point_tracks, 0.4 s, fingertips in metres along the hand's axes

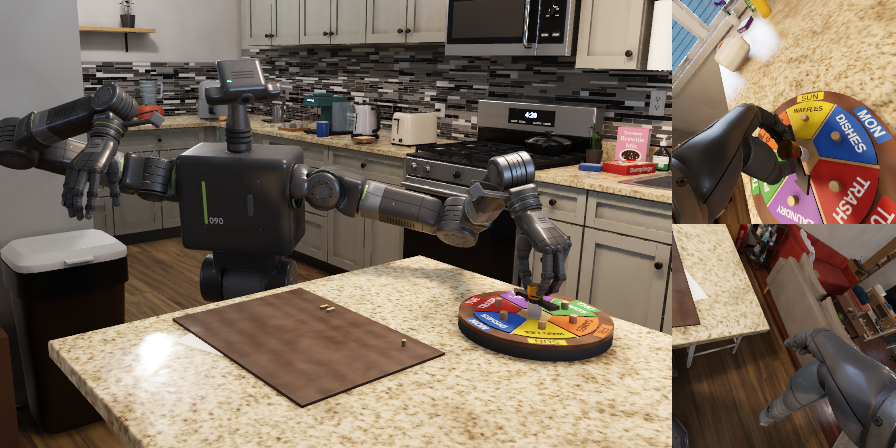R -469 -34 1358, -1 97 24, -20 23 -95, 96, tips 15 -12 123, 21 106 124, 4 106 125, -13 107 122, -28 104 102. L 367 114 1242, -1 97 24, -47 -22 85, 24, tips 16 -26 124, 24 -64 125, 7 -66 125, -10 -42 56, -22 -41 51. Base. Camera 484, 1 -97 -23
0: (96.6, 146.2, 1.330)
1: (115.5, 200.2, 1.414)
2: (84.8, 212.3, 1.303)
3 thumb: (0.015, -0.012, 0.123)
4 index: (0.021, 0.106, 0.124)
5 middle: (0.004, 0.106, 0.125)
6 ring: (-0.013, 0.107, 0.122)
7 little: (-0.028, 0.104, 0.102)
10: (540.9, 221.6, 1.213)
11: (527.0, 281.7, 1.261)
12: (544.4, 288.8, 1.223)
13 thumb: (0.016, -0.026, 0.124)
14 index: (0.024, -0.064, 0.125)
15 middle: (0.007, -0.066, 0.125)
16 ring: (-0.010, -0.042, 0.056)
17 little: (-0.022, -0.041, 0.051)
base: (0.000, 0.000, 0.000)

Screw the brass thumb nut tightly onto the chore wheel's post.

0: (97.0, 146.0, 1.330)
1: (115.9, 200.0, 1.414)
2: (85.2, 212.0, 1.304)
10: (541.9, 220.9, 1.214)
11: (534.8, 281.9, 1.258)
12: (537.9, 287.4, 1.228)
13 thumb: (0.016, -0.025, 0.124)
14 index: (0.024, -0.065, 0.125)
15 middle: (0.007, -0.066, 0.126)
16 ring: (-0.009, -0.042, 0.056)
base: (0.000, 0.000, 0.001)
